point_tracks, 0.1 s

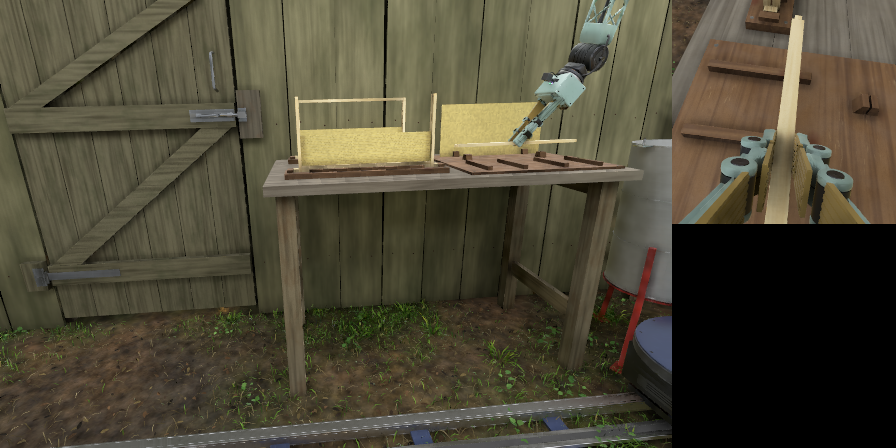R 645 -302 1299, -61 77 18, -9 -29 95, 18. Base. Camera 1007, -3 -96 -30
0: (541.2, 109.7, 1.278)
1: (520.2, 138.1, 1.281)
2: (514.2, 137.4, 1.317)
base: (0.000, 0.000, 0.000)

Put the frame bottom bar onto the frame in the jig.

0: (527.7, 102.4, 1.274)
1: (505.1, 130.6, 1.285)
2: (502.1, 130.3, 1.305)
